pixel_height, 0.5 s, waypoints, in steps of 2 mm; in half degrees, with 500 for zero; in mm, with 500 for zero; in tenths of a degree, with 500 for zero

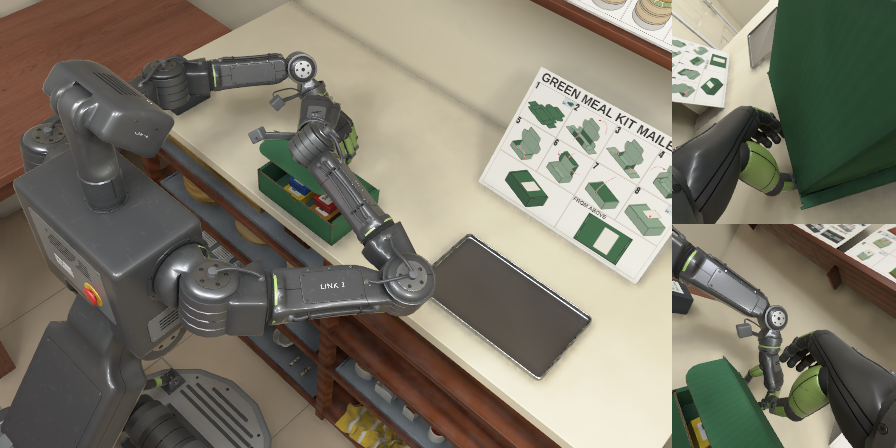R -4 1002 1114, 3 88 47, 8 -47 88, 51, tips 15 14 124, 21 80 126, 4 80 125, -12 80 122, -27 82 109. L 39 1187 1223, 0 100 0, -79 -1 62, 51, tips 15 -14 125, 21 -80 125, 4 -80 125, -12 -80 122, -27 -82 109. Base. Camera 2084, 3 76 65, 100 -5 0

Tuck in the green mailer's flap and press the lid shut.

R301155511500501500501t500500500i500500500m500499500r500500500l500500500 L328156448500501500499t500499500i500500500m500500500r500500500l500500500 B500500500
